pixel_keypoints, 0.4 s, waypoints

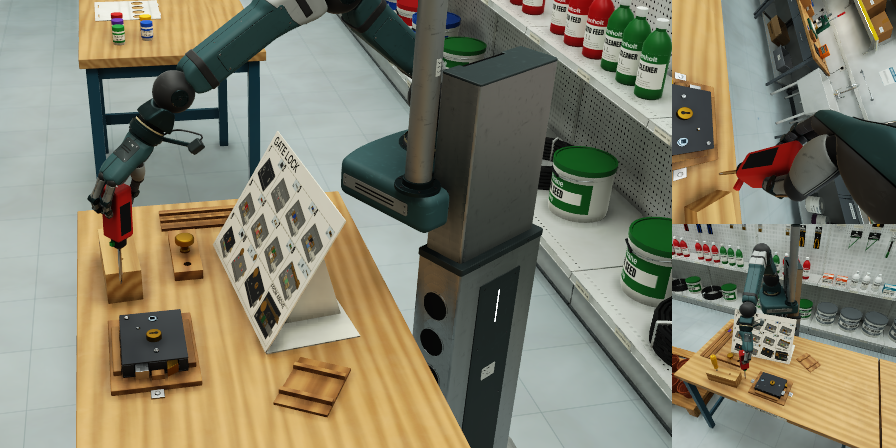R -402 -36 1732, -24 71 66, -65 38 -65, 37, tips 15 20 125, 23 71 126, 6 73 126. Base. Camera 1080, 3 -87 -48

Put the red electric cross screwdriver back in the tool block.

R272342552285413544265421555t500528492i498488497m499484494 B500500500
